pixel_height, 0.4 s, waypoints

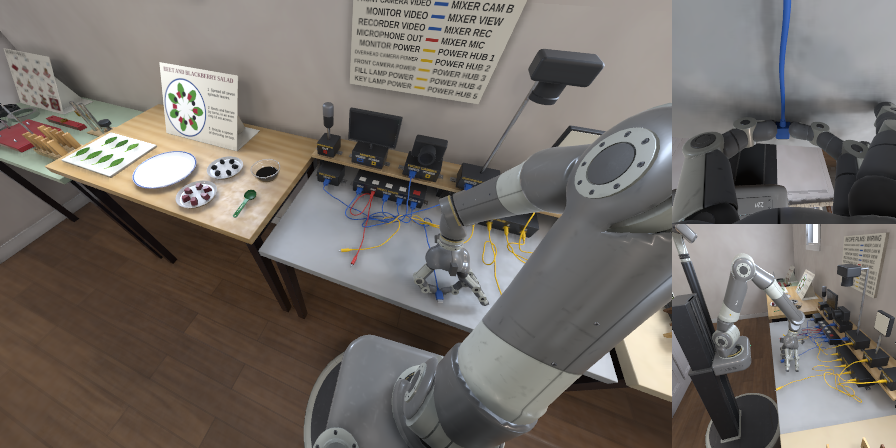R 316 693 277, 4 92 -39, 99 -9 -11, 13, tips 0 -21 156, 30 118 162, 0 16 159, -30 116 164. Base. Head 16 52. Camera 700, 0 79 62, 100 0 0

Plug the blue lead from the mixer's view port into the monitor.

R441288034500500500487t500511495i500487508m500483491r500487509 E500500
